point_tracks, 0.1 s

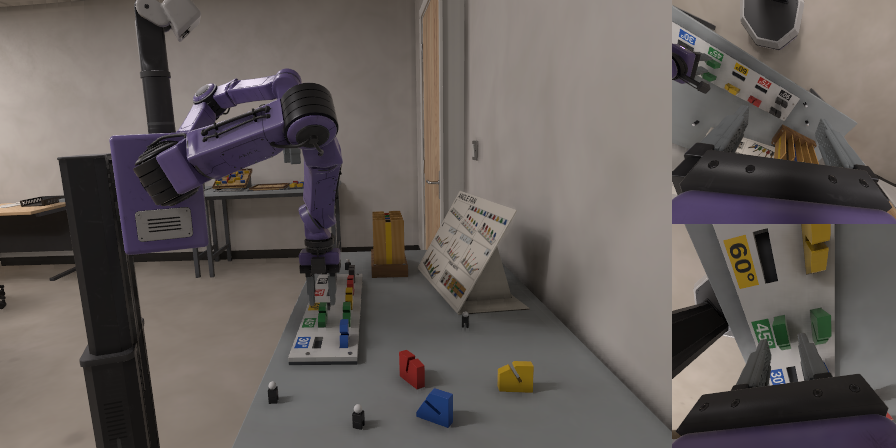R -33 184 1132, 5 98 19, 99 -3 -9, 40. L -129 -189 1354, 5 98 19, -28 -17 94, 94. Base. Camera 472, -5 -98 -19
0: (318.7, 250.6, 1.110)
1: (309.4, 298.4, 1.135)
2: (333.6, 297.9, 1.129)
10: (288.2, 116.3, 1.332)
11: (287.4, 157.6, 1.408)
12: (294.9, 159.0, 1.300)
base: (0.000, 0.000, 0.000)

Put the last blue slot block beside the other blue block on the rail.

0: (324.5, 242.2, 1.073)
1: (313.9, 291.2, 1.102)
2: (340.8, 291.9, 1.088)
10: (288.0, 116.1, 1.331)
11: (287.3, 157.5, 1.407)
12: (294.8, 158.9, 1.300)
